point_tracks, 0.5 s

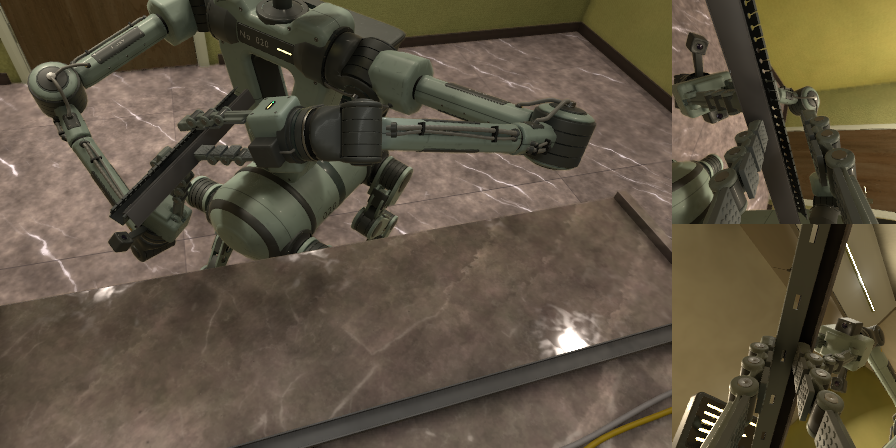R -231 -82 698, 41 -47 -78, 82 56 9, 19. L -185 -118 674, -87 -6 48, -29 -74 -61, 36. Camera 578, 5 -66 -75
0: (161.1, 207.3, 0.791)
1: (160.8, 157.5, 0.696)
2: (184.0, 173.1, 0.700)
10: (271.6, 134.8, 0.617)
11: (191.3, 119.5, 0.657)
12: (209.7, 153.7, 0.692)

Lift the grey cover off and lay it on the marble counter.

0: (162.9, 207.4, 0.790)
1: (168.9, 162.2, 0.696)
2: (180.8, 170.4, 0.697)
10: (271.7, 137.8, 0.621)
11: (192.1, 121.7, 0.662)
12: (210.0, 155.1, 0.696)
